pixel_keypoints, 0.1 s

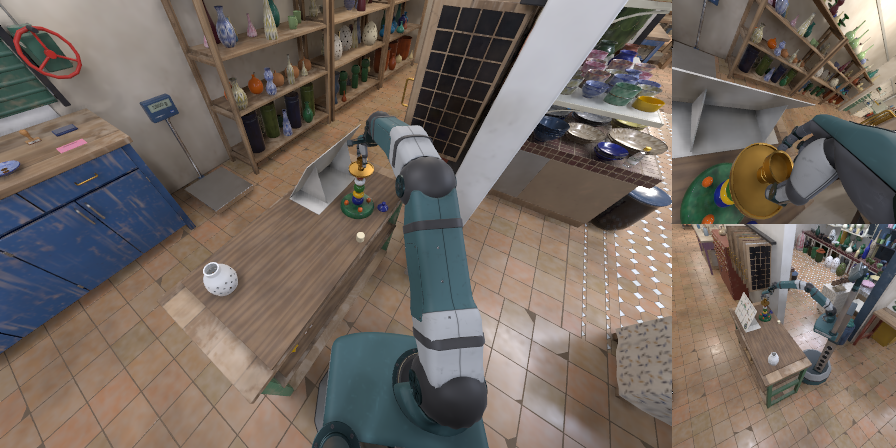R 105 -260 909, 0 62 79, -9 -78 62, 29, tips 9 16 125, 22 76 126, 6 44 70. Base. Head 7 52. Camera 847, 0 -62 -79

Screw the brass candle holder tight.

R528362500526407504524399495t484510500i515491500m500500499 B500500500
